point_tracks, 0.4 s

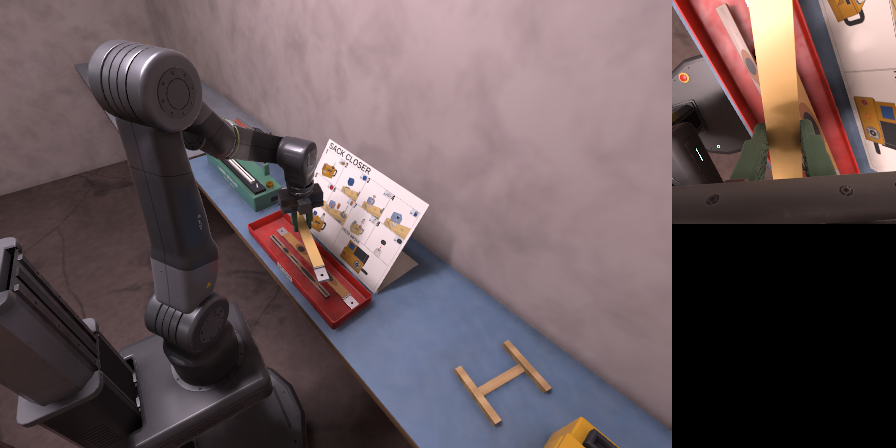R -95 4 915, -3 74 67, 94 -21 27, 28. Base. Camera 787, 4 -74 -68
0: (299.4, 189.9, 0.834)
1: (292.8, 226.2, 0.909)
2: (309.3, 222.7, 0.922)
base: (0.000, 0.000, 0.000)

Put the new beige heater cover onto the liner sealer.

0: (283.0, 171.9, 0.903)
1: (282.4, 206.3, 0.980)
2: (288.6, 204.5, 0.988)
